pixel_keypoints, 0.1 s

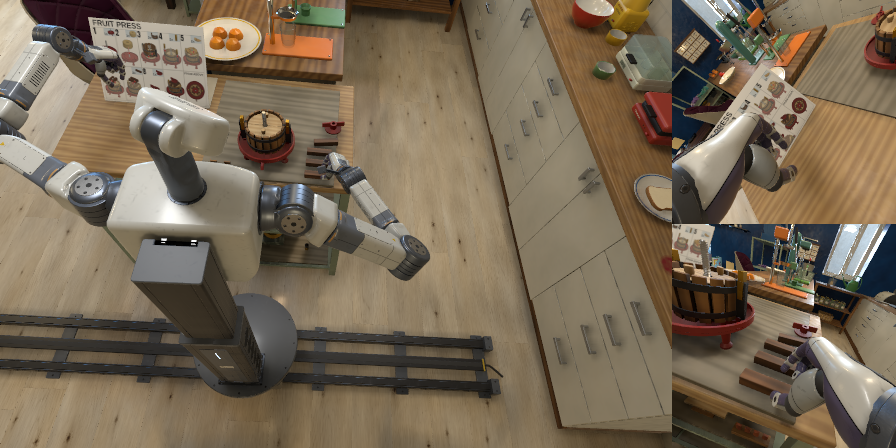R -44 -195 1417, -48 23 85, 7 -95 30, 19, tips 15 23 124, 15 71 125, 6 43 75, -10 40 66, -22 39 60. L -721 -473 1270, -8 51 86, -51 72 -47, 16, tips 15 -25 124, 15 -69 126, 6 -44 74, -10 -40 66, -21 -39 59. Base. Camera 2023, 8 -51 -86

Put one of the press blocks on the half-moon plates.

R503402503t500500500i500500500m500500500r500500500l500501500 L265235500278287502284281498t499501500i500500500m500500500r500500500l500500500 B500500500
